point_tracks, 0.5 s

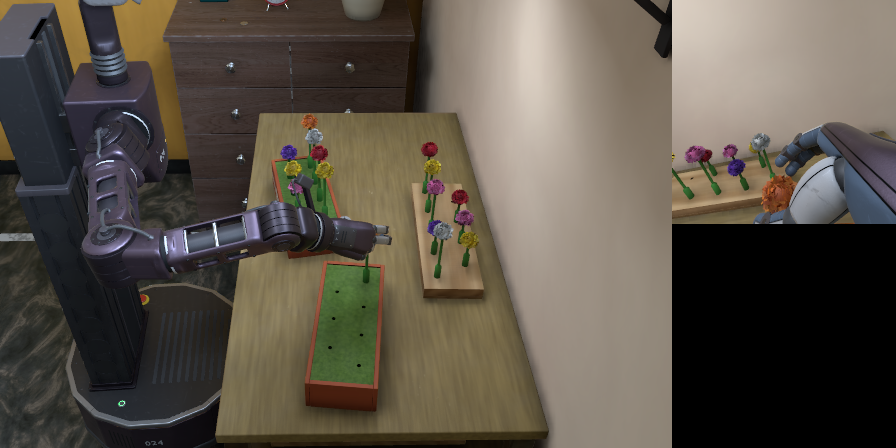R 55 10 1170, 28 -3 96, 94 23 -27, 45, tips 13 11 105, 20 68 106, 5 68 105, -9 35 53, -18 34 48. Base. Camera 965, 0 -76 -65
0: (348.4, 231.4, 1.055)
1: (348.8, 224.3, 1.179)
2: (383.5, 232.8, 1.162)
3: (0.013, 0.011, 0.105)
4: (0.020, 0.068, 0.106)
5: (0.005, 0.068, 0.105)
6: (-0.009, 0.035, 0.053)
7: (-0.018, 0.034, 0.048)
base: (0.000, 0.000, 0.000)

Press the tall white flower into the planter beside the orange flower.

0: (356.0, 213.8, 1.045)
1: (359.9, 209.6, 1.168)
2: (394.1, 219.9, 1.147)
5: (0.005, 0.068, 0.106)
6: (-0.009, 0.034, 0.054)
7: (-0.018, 0.033, 0.048)
